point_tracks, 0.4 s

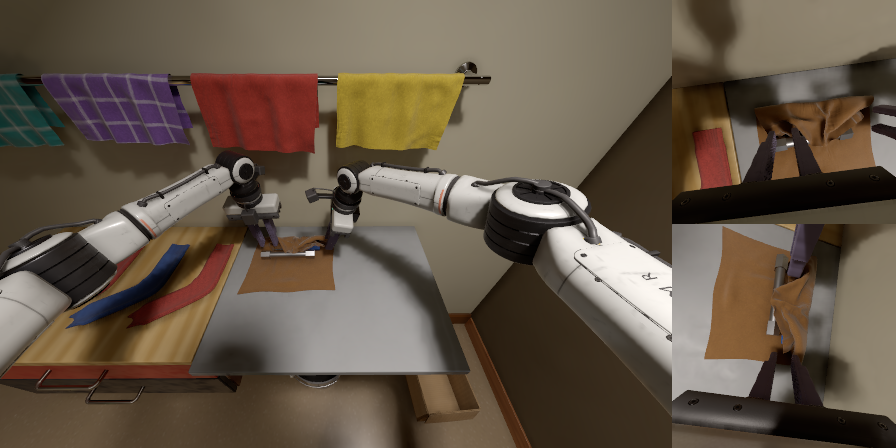R -20 52 679, -24 59 77, 0 -79 61, 26. L -202 52 672, 5 67 74, 100 -4 -3, 29. Base. Head 0 42. Camera 1300, 0 -74 -67
0: (338.0, 215.7, 0.587)
1: (328.2, 246.5, 0.665)
2: (328.4, 233.8, 0.693)
10: (255.0, 212.0, 0.583)
11: (275.8, 239.9, 0.672)
12: (259.6, 240.5, 0.673)
base: (0.000, 0.000, 0.000)
head: (0.002, 0.733)

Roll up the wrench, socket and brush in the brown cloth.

0: (338.2, 221.0, 0.598)
1: (329.4, 250.7, 0.677)
2: (329.5, 238.0, 0.705)
10: (251.7, 214.0, 0.589)
11: (275.4, 240.9, 0.676)
12: (259.7, 242.3, 0.680)
